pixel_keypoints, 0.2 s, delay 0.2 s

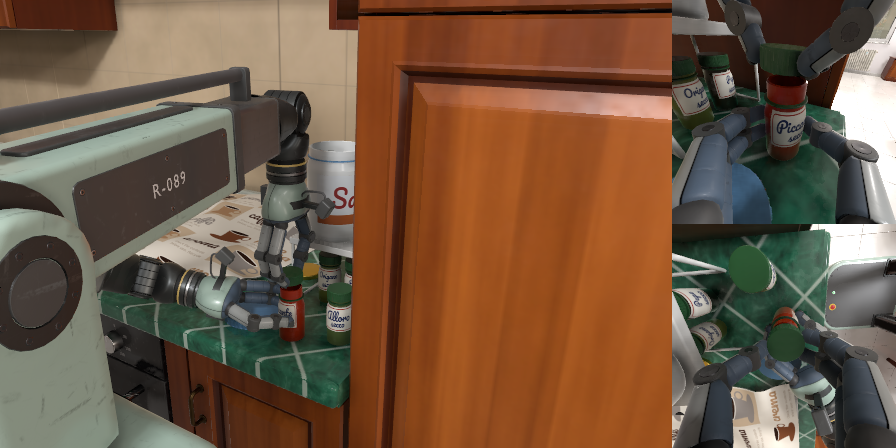R -74 73 813, -1 94 34, -53 29 -80, 31, tips 0 -24 145, 12 27 146, -12 23 146. L -77 143 834, 97 23 -5, -13 34 -93, 35, tips 0 26 145, 12 -25 146, -12 -25 147. Camera 461, 1 -94 -34

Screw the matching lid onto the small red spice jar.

R453478507461579499447591515t500515495i500486496m500489497 L381606501449642510454624494t500478491i500519494m500519494
